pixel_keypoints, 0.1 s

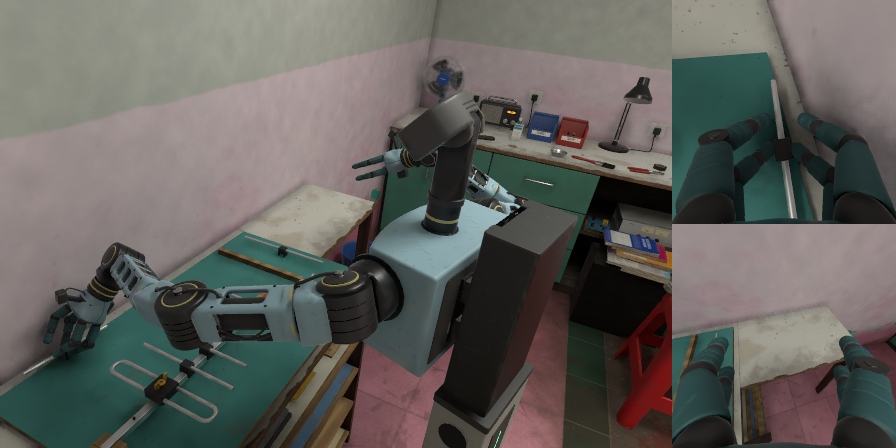R 110 -175 1445, -69 11 71, 66 -30 69, 112, tips 19 -66 131, 19 66 131, -19 66 131, -19 -66 131. L -589 260 1003, -58 81 -4, -72 -50 48, 26, tips 19 22 131, 19 -21 131, -19 -17 131, -19 15 130. Base. Camera 804, 9 -88 -47

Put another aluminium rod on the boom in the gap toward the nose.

R565402500t500500500i500500500m500500500r500500500 L260609499221666500233688497t500500500i500499500m500517493r500485494 B500500500
